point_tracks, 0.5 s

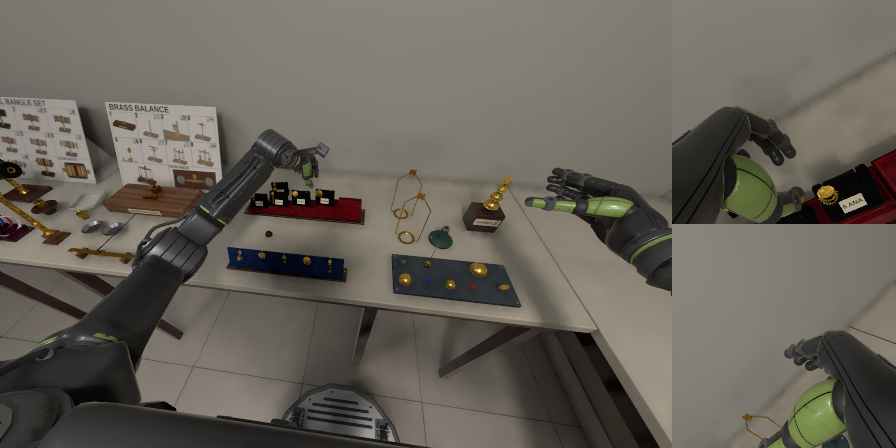R 367 -63 389, -62 -42 66, 77 -47 43, 96, tips 15 -12 123, 21 106 124, 4 106 125, -13 107 122, -28 104 102. L -76 -142 709, 17 57 80, -11 82 -56, 30, tips 15 -24 124, 24 -69 125, 7 -69 125, -10 -40 66, -21 -39 60. Base. Camera 552, 0 -68 -73
0: (655.1, 213.9, 0.309)
1: (533.5, 201.1, 0.364)
2: (558.1, 174.4, 0.414)
3: (0.015, -0.012, 0.123)
4: (0.021, 0.106, 0.124)
5: (0.004, 0.106, 0.125)
6: (-0.013, 0.107, 0.122)
7: (-0.028, 0.104, 0.102)
10: (299.9, 146.1, 0.613)
11: (309.8, 183.8, 0.696)
12: (312.5, 172.7, 0.723)
13: (0.015, -0.024, 0.124)
14: (0.024, -0.069, 0.125)
15: (0.007, -0.069, 0.125)
16: (-0.010, -0.040, 0.066)
17: (-0.021, -0.039, 0.060)
base: (0.000, 0.000, 0.000)

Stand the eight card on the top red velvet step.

0: (654.4, 213.6, 0.309)
1: (533.0, 200.9, 0.364)
2: (557.5, 174.2, 0.414)
10: (267.3, 138.1, 0.654)
11: (280.6, 173.5, 0.742)
12: (281.9, 163.0, 0.768)
13: (0.015, -0.025, 0.125)
16: (-0.010, -0.040, 0.065)
17: (-0.021, -0.039, 0.059)
